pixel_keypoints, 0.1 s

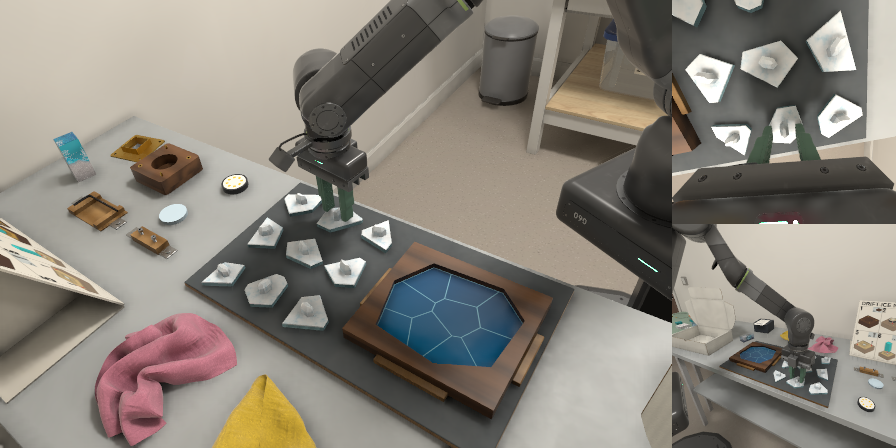R 2 -27 844, 10 74 67, -72 -41 56, 32. Base. Camera 1386, -10 -74 -67

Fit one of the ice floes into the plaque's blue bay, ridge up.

R493389505505483515496475494 B500500500
